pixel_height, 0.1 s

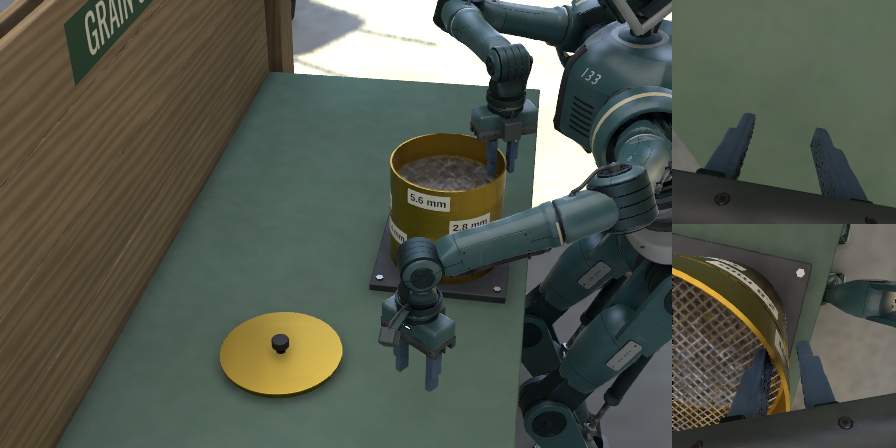R 280 968 1596, 0 100 1, 97 -1 23, 24. L 99 1070 1158, 0 100 0, -68 0 73, 52. Base. Camera 1156, -1 56 83, 100 2 0

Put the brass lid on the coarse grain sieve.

R500153215 L416371086 B500500500
